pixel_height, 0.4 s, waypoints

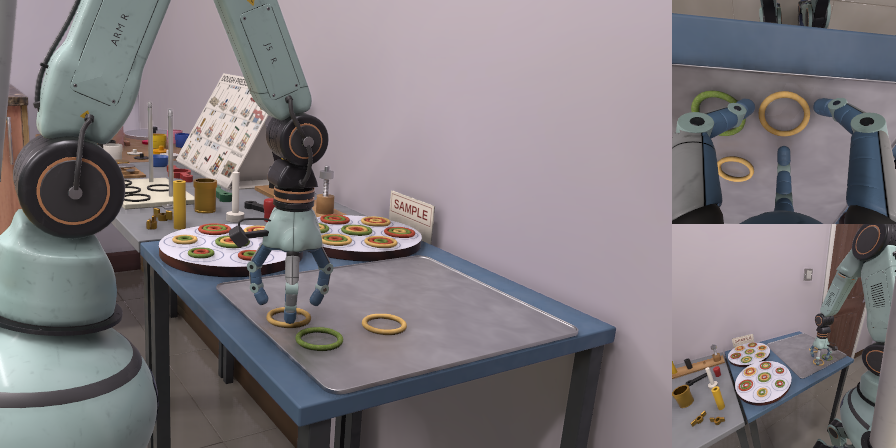R -50 386 955, -1 100 0, -9 0 100, 75, tips 0 -45 146, 40 23 147, -40 23 146. Base. Camera 419, 1 26 96, 100 -5 0

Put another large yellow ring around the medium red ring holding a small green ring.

R288310018500500500501t500500500i500500499m500500500 B500500500
